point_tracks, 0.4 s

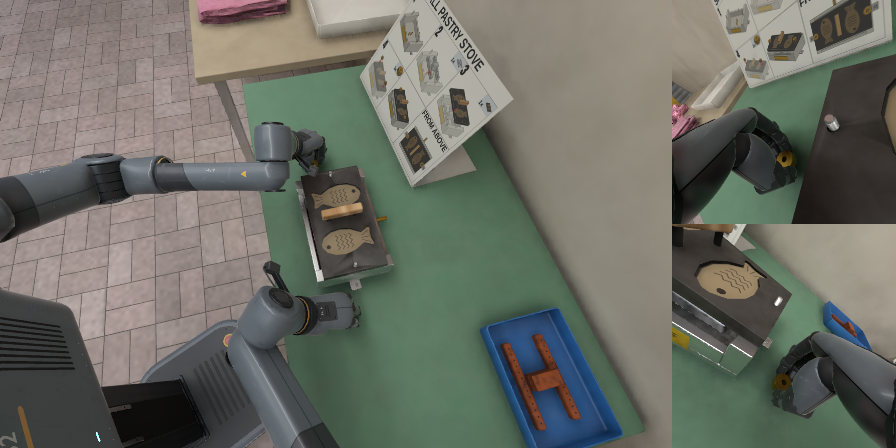R -6 190 684, -1 42 91, 99 -15 8, 20, tips 17 30 123, 25 67 124, 6 67 124, -14 63 121. L -62 -159 840, -2 40 91, -49 79 -36, 20, tips 16 -30 123, 25 -66 124, 6 -67 124, -14 -62 121. Base. Camera 723, 1 -41 -91
0: (332.6, 300.5, 0.575)
1: (322.9, 312.8, 0.683)
2: (341.4, 309.6, 0.686)
3: (0.017, 0.030, 0.123)
4: (0.025, 0.067, 0.124)
5: (0.006, 0.067, 0.124)
6: (-0.014, 0.063, 0.121)
10: (309.1, 133.0, 0.730)
11: (307.7, 168.7, 0.833)
12: (315.6, 157.6, 0.847)
13: (0.016, -0.030, 0.123)
14: (0.025, -0.066, 0.124)
15: (0.006, -0.067, 0.124)
16: (-0.014, -0.062, 0.121)
base: (0.000, 0.000, 0.000)

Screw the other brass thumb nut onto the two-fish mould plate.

0: (332.6, 300.1, 0.572)
1: (326.4, 311.9, 0.680)
2: (338.0, 309.9, 0.682)
3: (0.018, 0.040, 0.121)
4: (0.024, 0.059, 0.122)
5: (0.006, 0.061, 0.123)
6: (-0.014, 0.061, 0.121)
10: (309.0, 132.1, 0.728)
11: (309.1, 165.9, 0.833)
12: (314.1, 158.9, 0.842)
13: (0.018, -0.041, 0.120)
14: (0.024, -0.058, 0.123)
15: (0.006, -0.061, 0.124)
16: (-0.014, -0.059, 0.121)
